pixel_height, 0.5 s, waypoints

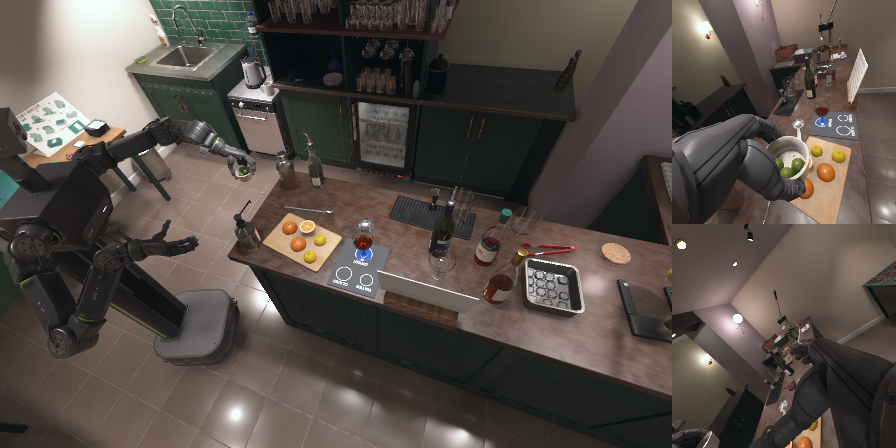R -537 699 565, 57 10 81, 82 0 -58, 81, tips 13 -23 96, 17 101 97, 3 102 98, -11 102 95, -23 96 79. L -415 754 849, 13 91 -39, -94 -1 -33, 46, tips 13 -10 104, 20 -69 105, 5 -69 105, -9 -36 47, -18 -35 43. Base. Camera 1141, -8 79 61, 99 10 0

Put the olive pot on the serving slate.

R181228442t500499500i500501500m500501500r500499500l499502497 L244173387500500500485t501487498i500507499m500506499r500500500l500500500 B505450531
